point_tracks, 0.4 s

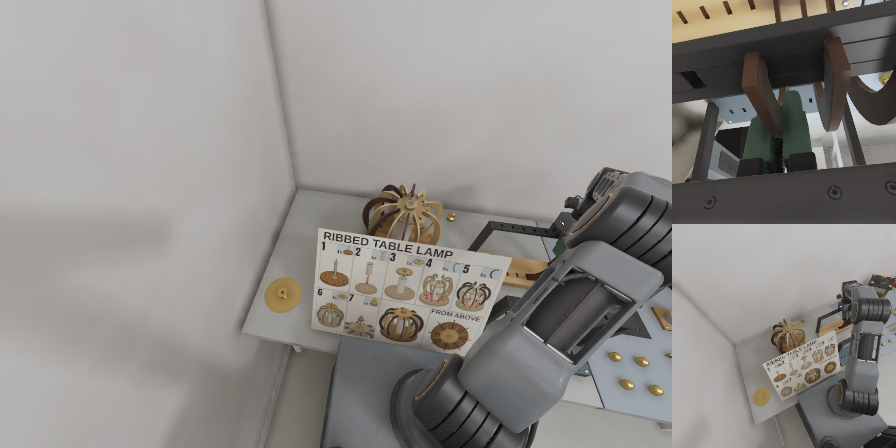R 579 73 655, -5 80 60, 98 15 -11, 5. Base. Camera 737, 0 -62 -79
0: (592.8, 212.9, 0.584)
1: (557.0, 251.0, 0.657)
2: (567.5, 252.5, 0.654)
base: (0.000, 0.000, 0.000)

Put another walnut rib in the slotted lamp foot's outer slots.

0: (601.0, 204.3, 0.562)
1: (564.1, 244.8, 0.634)
2: (572.9, 246.1, 0.632)
